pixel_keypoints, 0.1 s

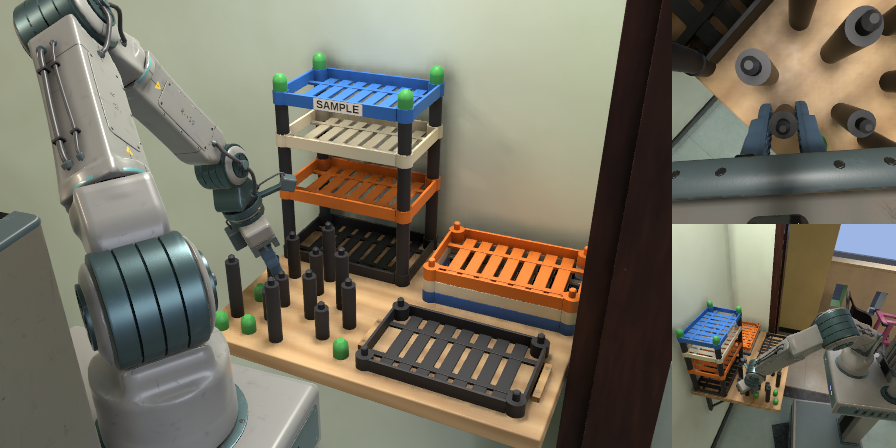R -109 78 1289, 33 76 56, 38 43 -82, 22. Base. Camera 1473, -3 -88 -47

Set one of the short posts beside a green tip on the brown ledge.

R411490502437562495440570509 B500500500
